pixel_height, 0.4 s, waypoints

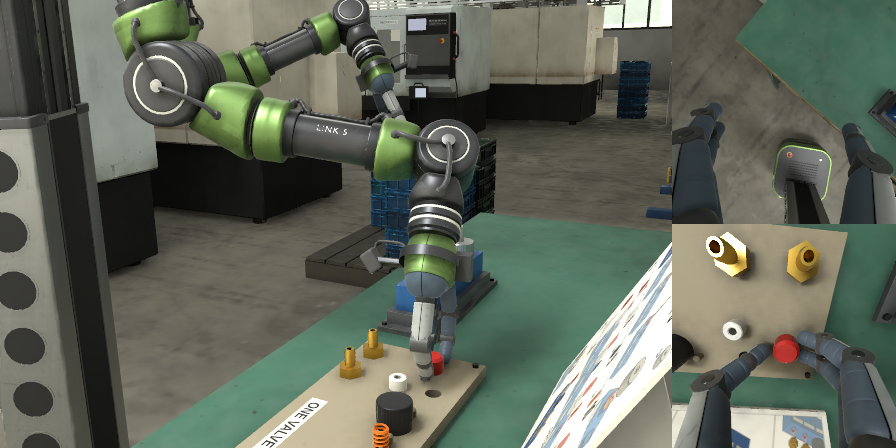R 100 366 733, 0 100 0, 36 0 93, 30, tips 0 -24 145, 12 23 147, -12 24 146. L 122 178 1344, 37 93 7, 9 4 -100, 126, tips 0 75 145, 12 -74 147, -12 -74 147. Base. Camera 397, -1 26 97, 100 3 0

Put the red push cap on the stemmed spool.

R430357031500500500489t500506500i500492500m500495501 L400130219 B500500500
